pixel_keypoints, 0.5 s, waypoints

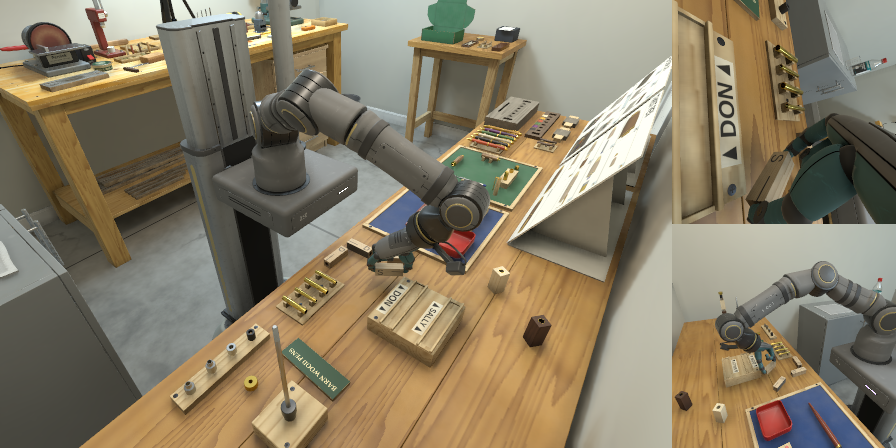R 103 87 740, 6 56 82, -100 -1 8, 32, tips 13 8 105, 12 68 105, 5 38 54. Base. Camera 552, -1 -80 -60

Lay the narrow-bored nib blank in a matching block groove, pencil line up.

R541476514561559451541566445t500506499i500494500m500500500 B500500500
